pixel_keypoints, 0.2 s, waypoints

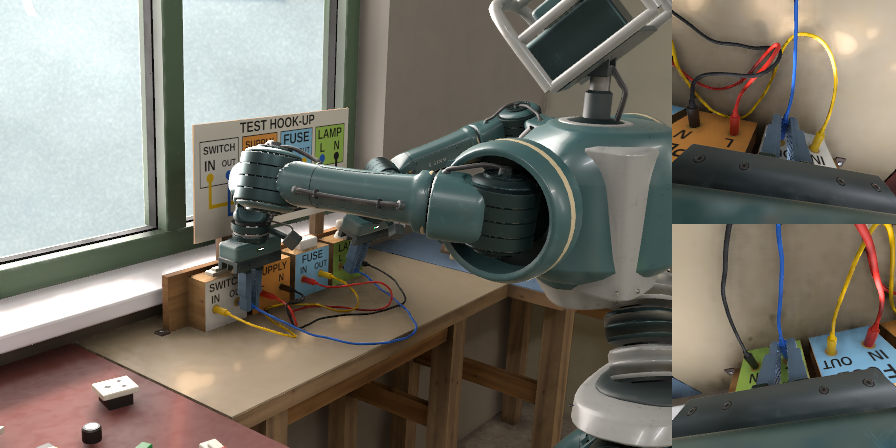R 35 87 1676, -27 86 43, -64 17 -75, 10. L -155 141 1456, -5 96 28, -63 19 -75, 10. Base. Camera 554, 3 -97 -25

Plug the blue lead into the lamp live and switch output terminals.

R529485503516559500510561505 L413518502407616505415611500 B500500500
